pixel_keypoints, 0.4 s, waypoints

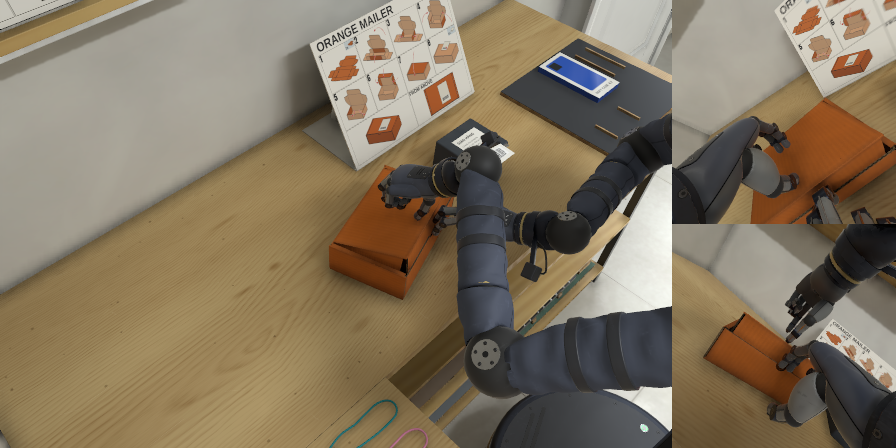R 225 30 1197, -44 37 82, -75 -65 -11, 56, tips 15 11 124, 24 81 126, 6 84 126, -10 40 66, -22 39 60. L 132 -33 1174, -8 60 80, 82 50 -29, 39, tips 15 -20 125, 23 -73 125, 7 -73 125, -10 -40 66, -22 -40 60. Base. Camera 1855, 0 -65 -76

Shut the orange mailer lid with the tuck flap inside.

R676485478647540480620505480t500500500i500500500m500499500r500500500l500500499 L582426516584500514556475515t499506500i500500500m500499500r500500500l500500500 B500500500
